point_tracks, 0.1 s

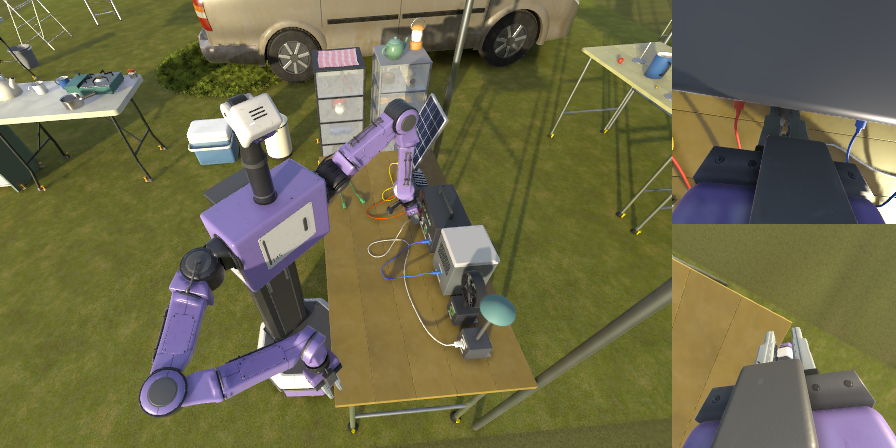R -8 482 960, 30 81 51, -74 53 -41, 24. L 357 -21 1459, 41 58 70, 7 75 -66, 15. Base. Camera 1154, -4 -66 -75
0: (318.8, 363.3, 0.899)
1: (337.7, 382.0, 0.969)
2: (326.5, 393.1, 0.951)
10: (408.1, 201.3, 1.375)
11: (416.0, 221.1, 1.447)
12: (414.2, 215.3, 1.471)
base: (0.000, 0.000, 0.000)

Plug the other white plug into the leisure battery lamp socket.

0: (320.6, 363.0, 0.899)
1: (339.1, 381.8, 0.969)
2: (328.0, 392.8, 0.951)
10: (412.5, 201.2, 1.378)
11: (421.2, 219.8, 1.452)
12: (419.7, 215.2, 1.470)
